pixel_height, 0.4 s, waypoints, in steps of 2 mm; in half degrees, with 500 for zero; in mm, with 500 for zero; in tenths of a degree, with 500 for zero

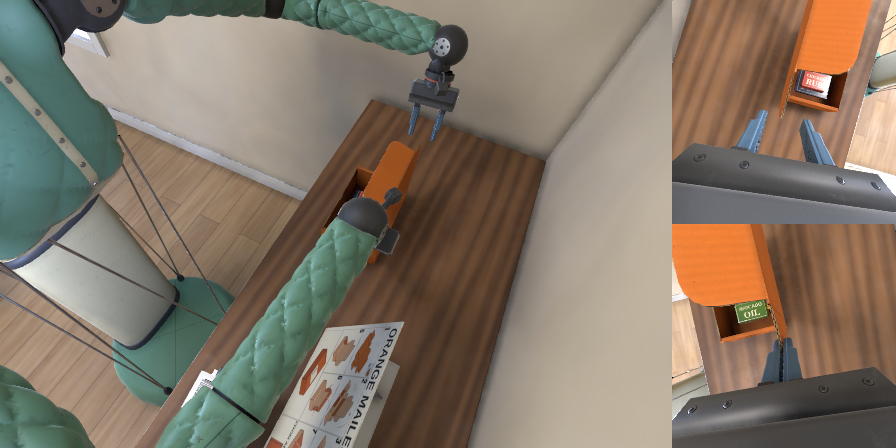R 109 757 431, 22 91 34, 89 -4 -45, 2. L 246 720 733, -12 91 -40, -92 4 38, 47. Base. Camera 1801, 3 85 53, 100 -3 0

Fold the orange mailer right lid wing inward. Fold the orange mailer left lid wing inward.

R373241522500500500498 L419147522500503499497 B500500500
